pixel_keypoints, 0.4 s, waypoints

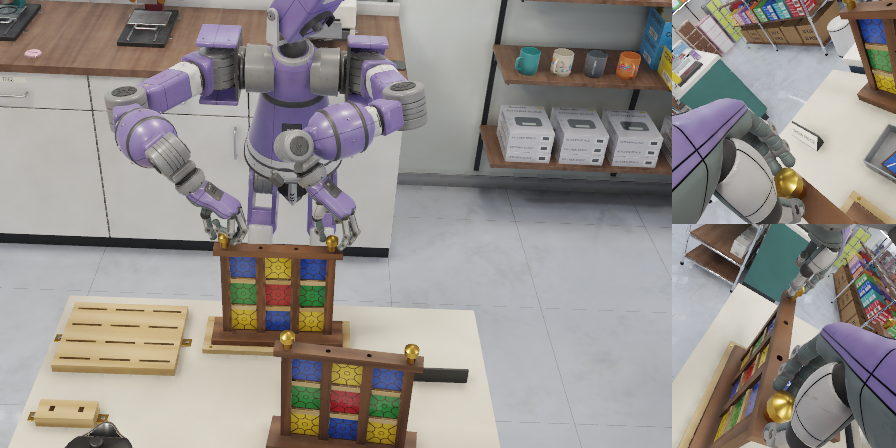R -240 25 1793, -4 81 58, 98 14 -12, 31, tips 15 24 124, 24 70 125, 7 69 125, -10 40 66. L -7 34 1798, -4 82 58, -91 -27 31, 31, tips 14 -24 124, 24 -70 125, 6 -70 125, -10 -40 66. Base. Camera 1367, 5 -81 -58

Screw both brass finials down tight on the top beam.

R387446500380514500397519500t500507500i500493500m500492500r500500500 L498453500487518499504526501t501492500i500508500m500508500r500500500 B500500500
